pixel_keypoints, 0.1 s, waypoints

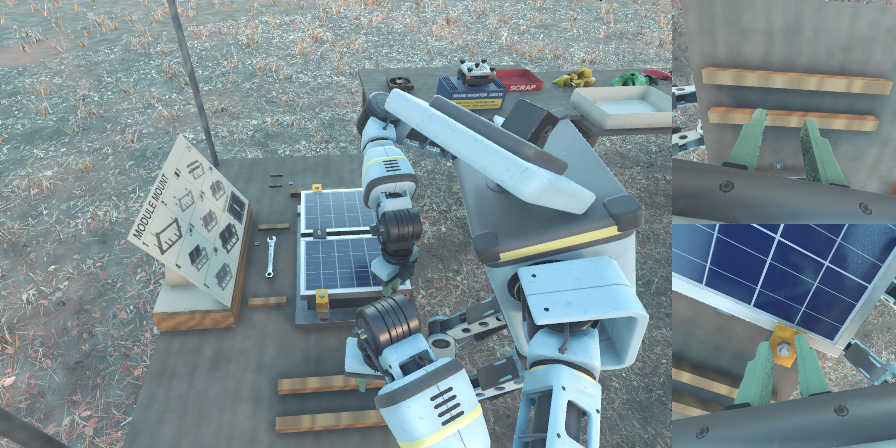R 135 157 875, 1 73 68, 75 -46 48, 21. L 71 291 645, -1 72 69, -100 -7 6, 34. Base. Camera 1643, 0 -73 -69

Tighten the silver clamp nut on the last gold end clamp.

R558546500555603497552586503 L544690502521735502554740502 B500501500
